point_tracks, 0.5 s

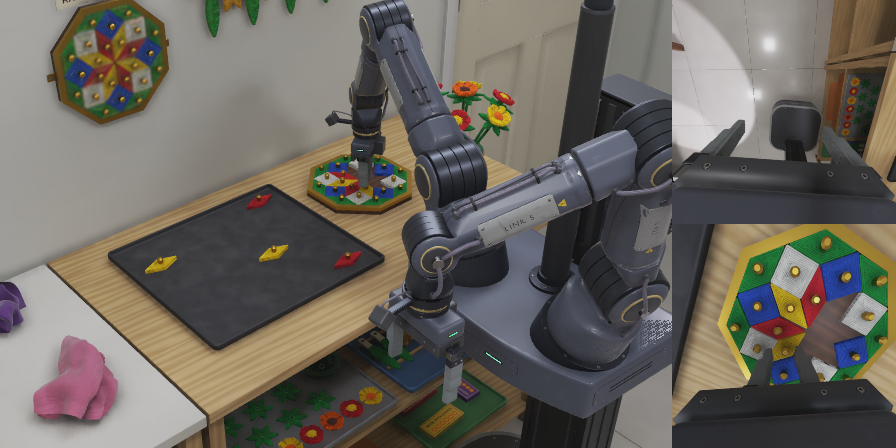R 71 -112 2236, 0 84 55, 27 -53 80, 31. L 124 212 1330, 0 83 55, -59 -45 67, 110. Base. Camera 1189, 0 -83 -55
0: (365.1, 133.2, 2.170)
1: (361.6, 182.2, 2.216)
2: (366.8, 171.9, 2.257)
10: (425.4, 304.1, 1.264)
11: (392.5, 345.3, 1.374)
12: (451.1, 394.9, 1.286)
base: (0.000, 0.000, 0.000)

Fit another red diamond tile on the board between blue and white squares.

0: (324.3, 125.5, 2.138)
1: (321.1, 175.3, 2.184)
2: (327.7, 165.1, 2.225)
10: (425.4, 304.4, 1.264)
11: (392.4, 345.4, 1.374)
12: (451.0, 395.1, 1.286)
